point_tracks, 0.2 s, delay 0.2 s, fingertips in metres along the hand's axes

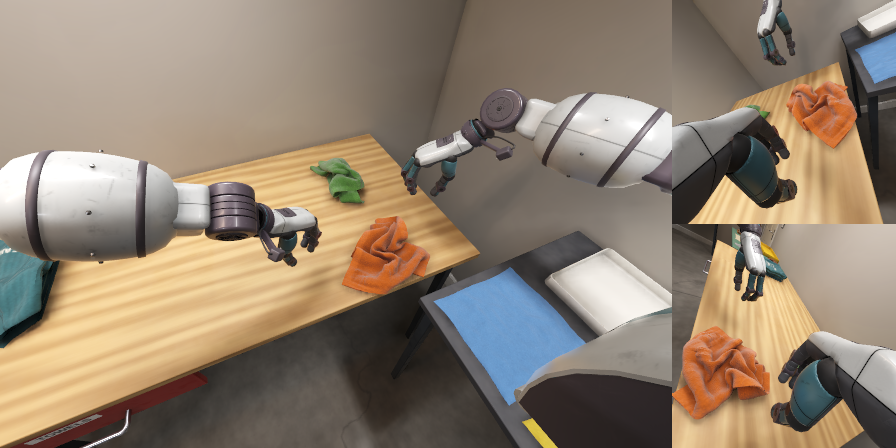R 241 -97 760, 0 65 76, -98 -17 14, 35, tips 22 30 153, 30 86 155, 6 86 155. L -86 69 680, 0 66 75, -61 59 -52, 36, tips 21 -30 153, 30 -86 155, 6 -87 155. Base. Head -20 49. Camera 1498, 0 -66 -75
0: (435.5, 150.3, 0.669)
1: (433.7, 189.2, 0.756)
2: (413.0, 186.1, 0.764)
3 thumb: (0.022, 0.030, 0.153)
4 index: (0.030, 0.086, 0.155)
5 middle: (0.006, 0.086, 0.155)
10: (294.3, 218.0, 0.590)
11: (291.7, 258.6, 0.665)
12: (307.4, 243.8, 0.694)
13 thumb: (0.021, -0.030, 0.153)
14 index: (0.030, -0.086, 0.155)
15 middle: (0.006, -0.087, 0.155)
base: (0.000, 0.000, 0.000)
head: (-0.351, 0.851)

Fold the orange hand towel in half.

0: (456.3, 158.7, 0.664)
1: (452.0, 195.3, 0.755)
2: (431.5, 195.6, 0.754)
3 thumb: (0.022, 0.029, 0.154)
5 middle: (0.006, 0.087, 0.155)
10: (335.8, 228.1, 0.596)
11: (326.7, 265.6, 0.674)
12: (344.8, 253.7, 0.697)
15 middle: (0.006, -0.086, 0.155)
head: (-0.349, 0.850)
